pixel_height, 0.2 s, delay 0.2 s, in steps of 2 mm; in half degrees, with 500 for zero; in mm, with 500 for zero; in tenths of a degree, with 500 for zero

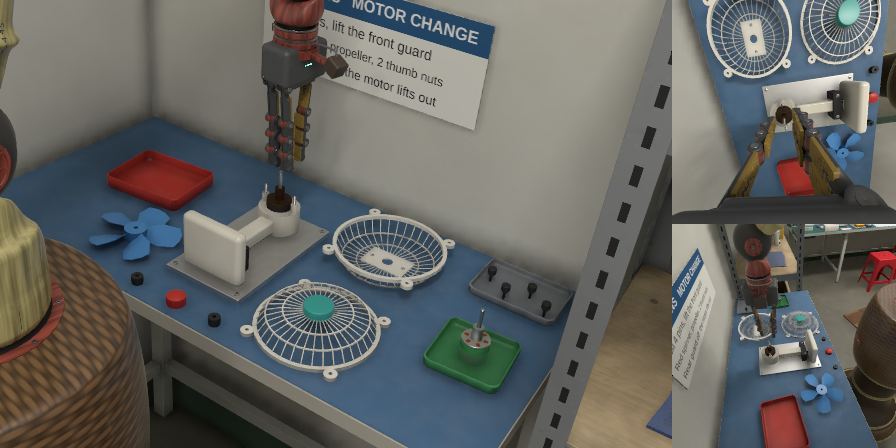R -17 606 1134, 2 100 -1, -63 0 -77, 27. Base. Camera 1565, 5 54 84, 100 -9 0

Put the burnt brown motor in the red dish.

R282152475499488503500 B500500500
